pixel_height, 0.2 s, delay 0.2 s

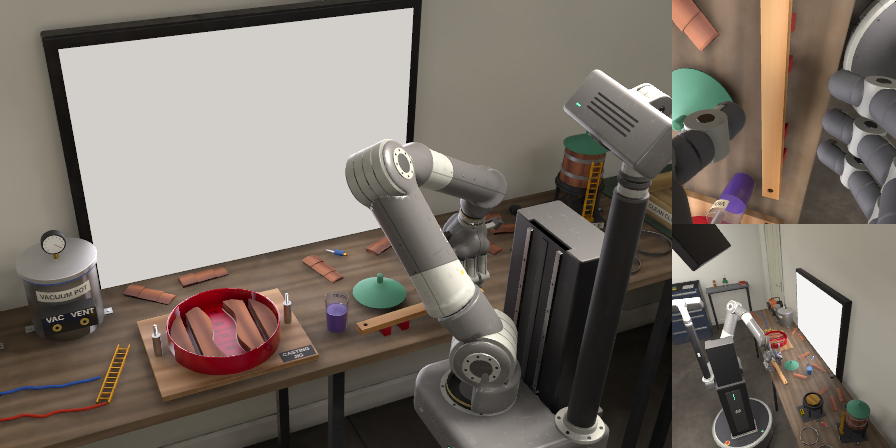R 285 1075 1570, -13 97 20, 44 24 -87, 58, tips 0 -41 176, 30 40 178, 0 40 178, -30 40 178. Base. Camera 1226, 0 51 86, 100 -1 0

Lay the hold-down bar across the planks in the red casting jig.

R430289095480500487487t500510499i500493500m500492500r500492500 B500500500
